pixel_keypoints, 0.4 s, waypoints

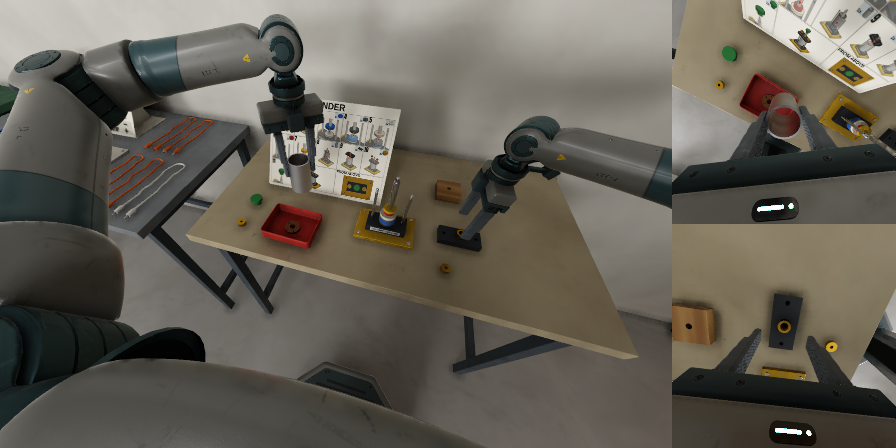R 365 -4 644, -4 62 79, -28 75 -60, 82. L -95 -146 594, 0 63 78, 93 -29 23, 56. Base. Head 16 51. Camera 583, 0 -62 -78

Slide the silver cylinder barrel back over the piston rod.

R649460532627485525629526527 L526312370534388391509397392 B500500500 E500500
